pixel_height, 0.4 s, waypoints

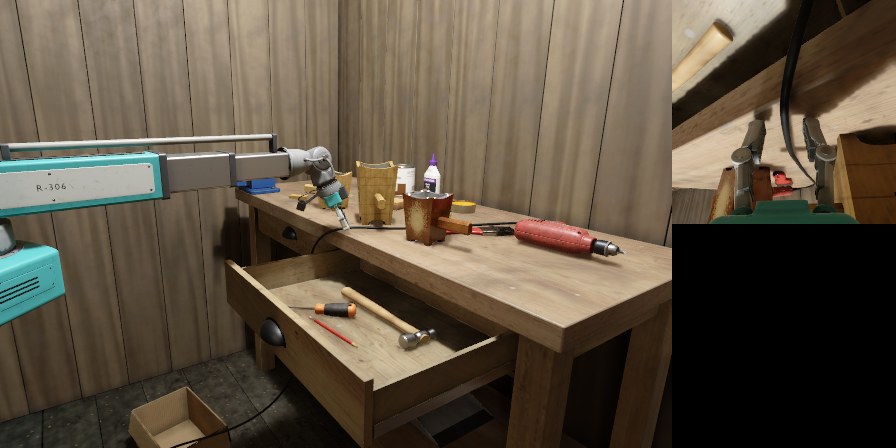R 27 311 1179, 42 91 -1, 2 -1 100, 32. Camera 488, 0 25 97, 100 0 0

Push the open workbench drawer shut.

R345225173500500506500
